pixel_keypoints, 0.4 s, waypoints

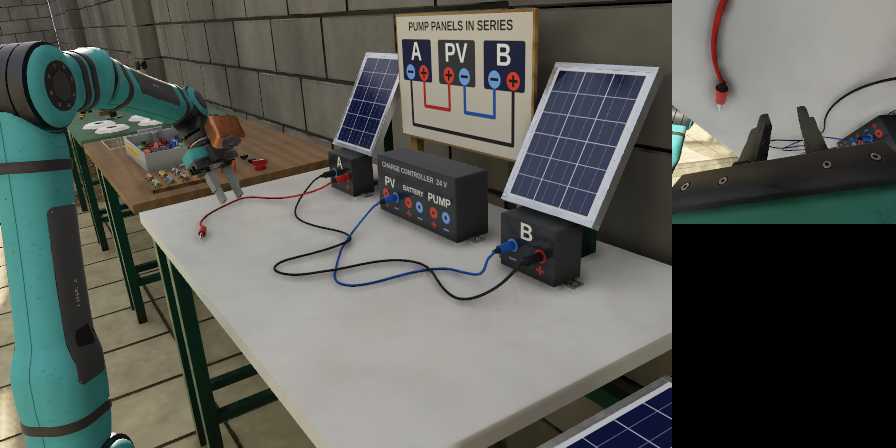R -238 -66 1343, 48 87 -9, 71 -32 63, 34. Camera 459, -10 -93 -35

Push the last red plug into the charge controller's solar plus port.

R348397493347475487375466476
